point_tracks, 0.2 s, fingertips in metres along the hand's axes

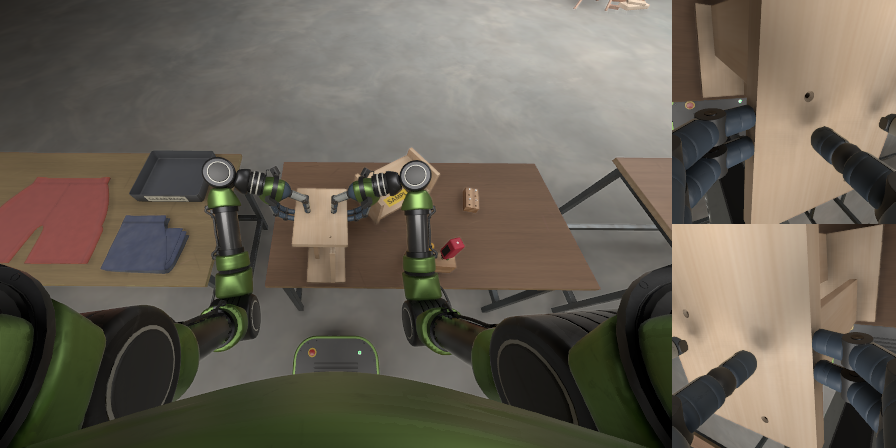R 21 -35 734, -50 44 75, 87 26 43, 36, tips 0 -27 145, 12 26 146, -12 26 147. L -111 -37 733, 47 44 76, 88 -24 -41, 36, tips 0 27 145, 12 -26 146, -12 -26 147. Base. Head 0 60. Camera 1013, 0 -49 -87
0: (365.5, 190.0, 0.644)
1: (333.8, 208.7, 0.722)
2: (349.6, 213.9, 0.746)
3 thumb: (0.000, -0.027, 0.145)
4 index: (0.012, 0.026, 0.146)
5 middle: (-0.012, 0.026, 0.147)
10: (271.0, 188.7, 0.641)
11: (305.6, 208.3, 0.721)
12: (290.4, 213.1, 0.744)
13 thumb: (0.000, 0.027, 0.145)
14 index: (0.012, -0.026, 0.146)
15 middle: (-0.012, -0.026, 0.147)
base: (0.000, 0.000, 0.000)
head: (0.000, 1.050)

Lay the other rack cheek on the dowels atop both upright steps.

0: (364.7, 192.6, 0.652)
1: (335.5, 211.8, 0.733)
2: (347.1, 215.3, 0.751)
4 index: (0.012, 0.014, 0.143)
5 middle: (-0.012, 0.010, 0.143)
10: (274.3, 192.7, 0.651)
11: (306.8, 211.6, 0.733)
12: (295.9, 215.4, 0.750)
14 index: (0.012, -0.011, 0.143)
15 middle: (-0.012, -0.011, 0.143)
head: (-0.002, 1.051)
